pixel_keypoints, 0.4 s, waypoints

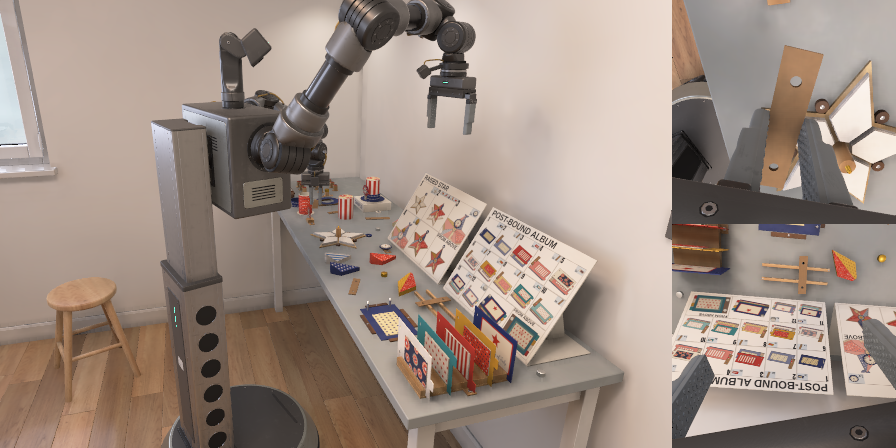R 283 -245 1234, -1 94 34, -57 -28 77, 110. L -82 -92 2011, -1 94 34, 100 3 -5, 23. Base. Camera 731, 1 -94 -34

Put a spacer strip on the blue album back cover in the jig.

R615279498631359498592348498 L479422499482465500477465499 B500500423
